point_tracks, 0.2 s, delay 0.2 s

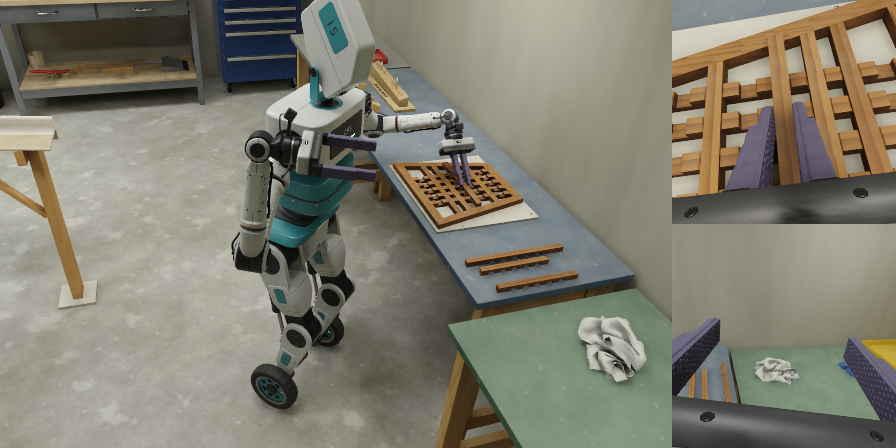R 81 -148 1303, 99 12 1, -6 59 -81, 128. L 479 -155 2105, 18 97 -18, -96 13 -24, 19. Base. Camera 1130, 4 -81 -58
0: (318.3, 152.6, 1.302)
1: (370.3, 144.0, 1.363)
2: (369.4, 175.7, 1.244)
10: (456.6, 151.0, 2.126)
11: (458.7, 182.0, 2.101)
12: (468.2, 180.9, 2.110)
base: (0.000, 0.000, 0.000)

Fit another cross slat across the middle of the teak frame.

0: (318.4, 152.7, 1.302)
1: (370.3, 144.1, 1.363)
2: (369.5, 175.8, 1.243)
10: (455.8, 152.4, 2.133)
11: (460.5, 182.9, 2.107)
12: (465.4, 182.3, 2.112)
